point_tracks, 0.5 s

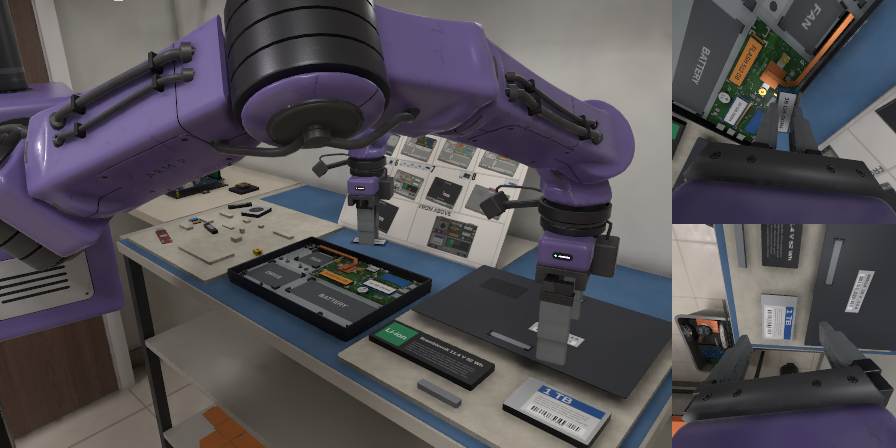R 255 118 594, 5 94 34, 52 -32 80, 94. L 62 22 990, 4 94 34, 33 -34 88, 20. Base. Camera 445, -4 -94 -35
0: (570.5, 228.2, 0.553)
1: (549.5, 352.2, 0.549)
2: (567.0, 304.5, 0.640)
10: (366.4, 173.4, 0.949)
11: (370.6, 231.0, 1.008)
12: (364.9, 238.5, 0.972)
base: (0.000, 0.000, 0.000)

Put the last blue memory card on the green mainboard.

0: (570.9, 228.7, 0.553)
1: (549.8, 352.8, 0.548)
2: (567.3, 304.9, 0.639)
10: (390.4, 193.5, 0.896)
11: (397.2, 254.3, 0.949)
12: (385.4, 260.2, 0.927)
